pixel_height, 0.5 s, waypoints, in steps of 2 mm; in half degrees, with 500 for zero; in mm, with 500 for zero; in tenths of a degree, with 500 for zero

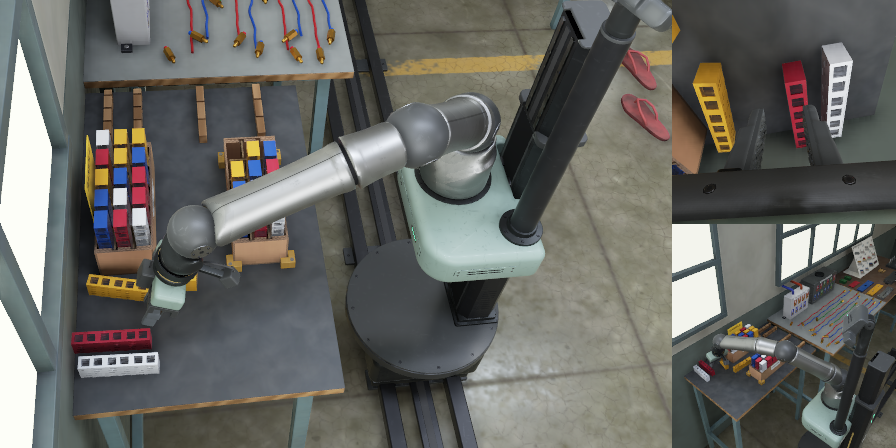R -196 1179 641, -36 93 -7, 5 -6 -100, 31. Base. Camera 2093, 8 81 57, 100 -9 0

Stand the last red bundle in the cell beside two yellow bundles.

R143323446506493508500 B500500500
